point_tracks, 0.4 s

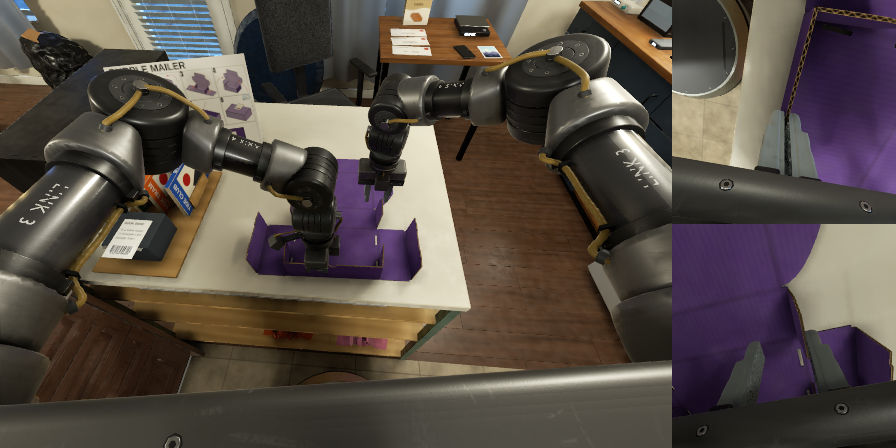R 110 -74 753, 0 55 84, 100 4 -2, 40. L -37 99 670, 0 57 82, 5 -82 57, 2. Base. Camera 680, 0 -57 -82
0: (381.9, 164.0, 0.653)
1: (364.4, 195.5, 0.754)
2: (386.6, 196.4, 0.753)
10: (316.8, 237.7, 0.571)
11: (319.9, 259.5, 0.677)
12: (319.2, 267.9, 0.664)
base: (0.000, 0.000, 0.000)

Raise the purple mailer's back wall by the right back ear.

0: (384.0, 179.1, 0.715)
1: (367.6, 205.8, 0.817)
2: (388.2, 206.7, 0.815)
10: (316.6, 238.9, 0.577)
11: (319.7, 260.9, 0.681)
12: (319.0, 268.3, 0.670)
